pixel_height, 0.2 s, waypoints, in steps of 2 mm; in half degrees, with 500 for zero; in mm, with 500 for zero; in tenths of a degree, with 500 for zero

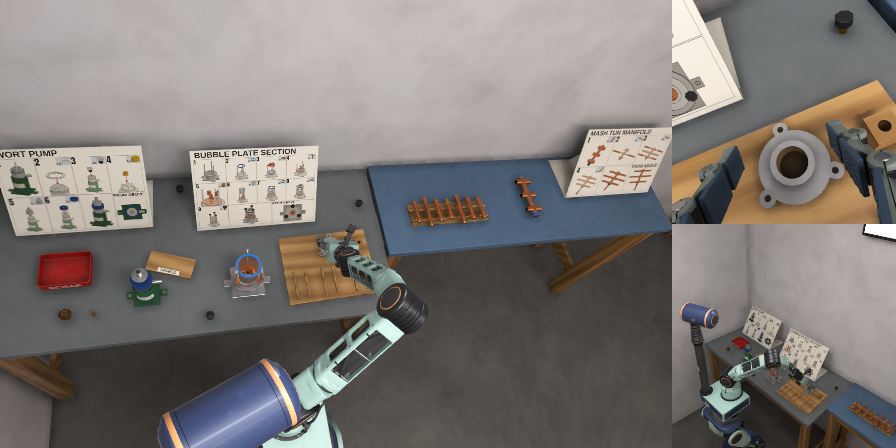R 268 1520 781, -4 76 64, 100 0 6, 82. Base. Camera 1598, 16 86 48, 98 -18 0

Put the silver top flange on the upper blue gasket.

R332242029500501501477 B500500500
